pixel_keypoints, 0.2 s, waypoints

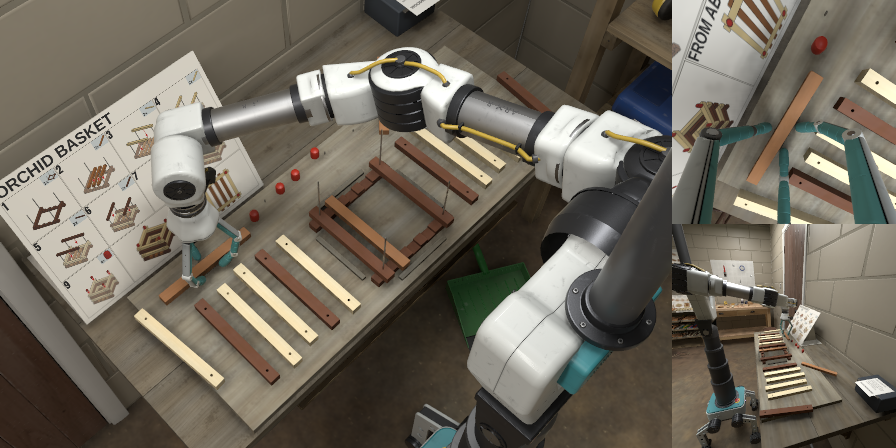R -232 75 1401, 1 53 85, 70 60 -38, 41, tips 0 -28 199, 23 13 199, -23 13 199. Base. Camera 1264, -1 -52 -85

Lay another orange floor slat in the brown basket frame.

R361510502359544503383578501t500500500i500500500m500500500 B500500500
